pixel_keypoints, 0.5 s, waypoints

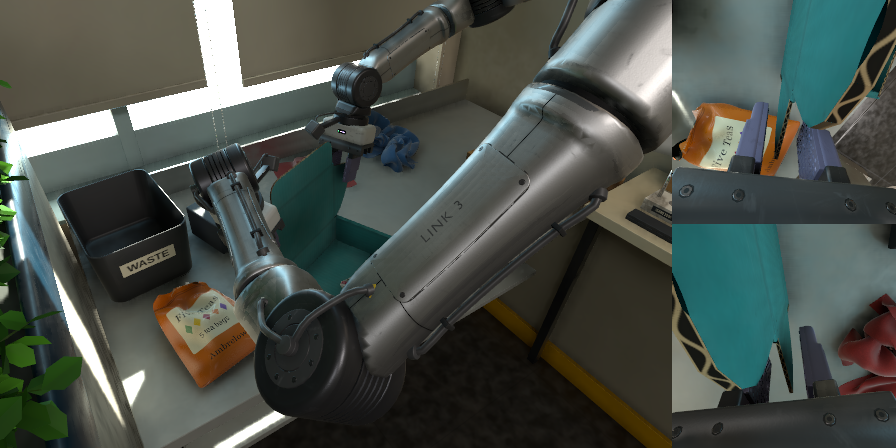R 11 -105 943, -16 90 39, -85 -33 41, 29. L -124 35 772, 15 57 81, 85 34 -40, 29. Camera 683, 1 -77 -64

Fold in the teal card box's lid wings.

R515333498509424506500420493 L401464500429533507420526493
